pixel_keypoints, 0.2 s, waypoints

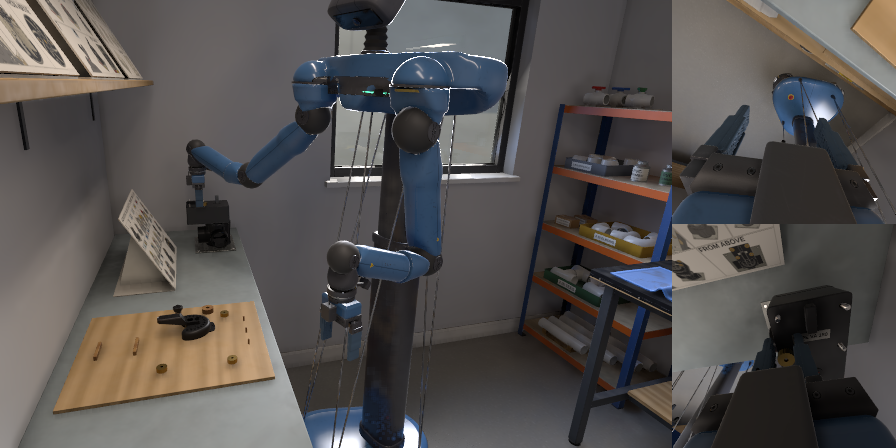R -567 -88 1816, -4 95 30, -31 -29 90, 28. L 8 288 1051, -4 95 30, -61 -26 75, 94. Base. Camera 1541, 4 -95 -30

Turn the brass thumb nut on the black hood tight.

R367426500369470500368466500 L504610500 B500500500
